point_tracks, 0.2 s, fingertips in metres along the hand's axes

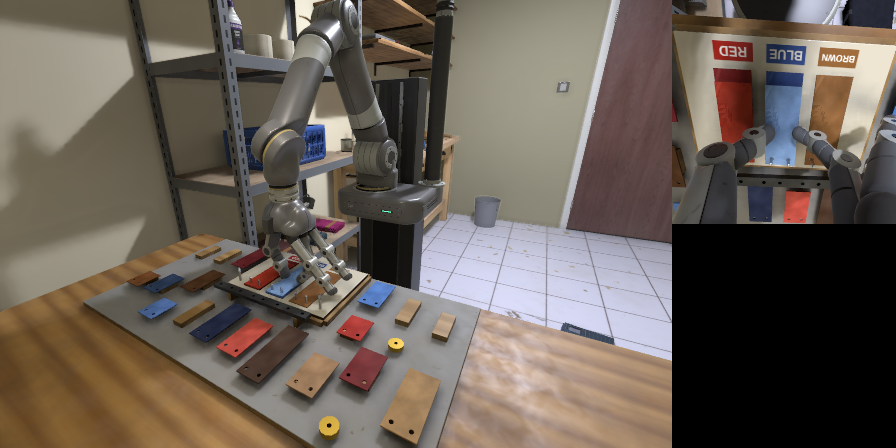R -98 109 722, 5 92 38, 85 16 -49, 22, tips 0 -24 176, 30 123 159, 0 21 179, -30 123 159. Base. Camera 408, -3 -94 -35
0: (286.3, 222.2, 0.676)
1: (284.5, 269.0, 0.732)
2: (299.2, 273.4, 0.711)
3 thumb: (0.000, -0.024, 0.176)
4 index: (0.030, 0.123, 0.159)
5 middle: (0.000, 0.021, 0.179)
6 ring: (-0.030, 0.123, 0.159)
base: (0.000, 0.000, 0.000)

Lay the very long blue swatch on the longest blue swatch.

0: (286.2, 221.4, 0.676)
1: (283.9, 268.1, 0.732)
2: (299.8, 272.9, 0.710)
3 thumb: (0.000, -0.027, 0.175)
4 index: (0.030, 0.124, 0.158)
5 middle: (0.000, 0.024, 0.178)
6 ring: (-0.030, 0.124, 0.158)
